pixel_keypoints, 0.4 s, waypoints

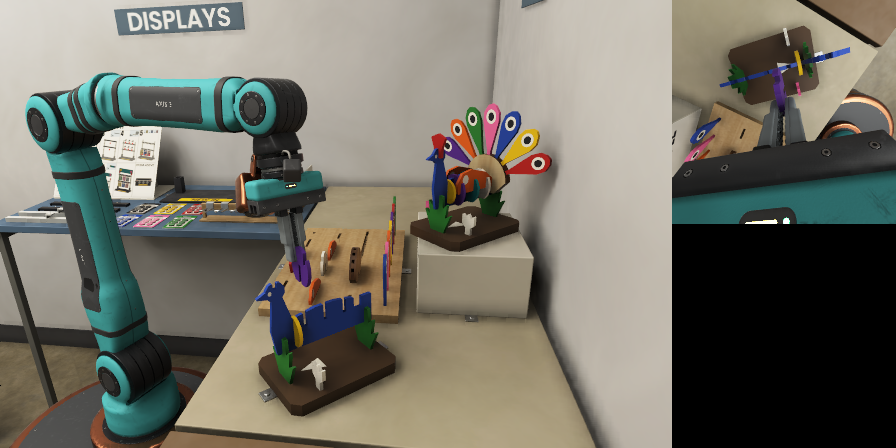R -63 45 738, 14 97 18, -86 21 -46, 5. Camera 1351, -4 -94 -35

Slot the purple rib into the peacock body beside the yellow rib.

R445461474465573473454579475
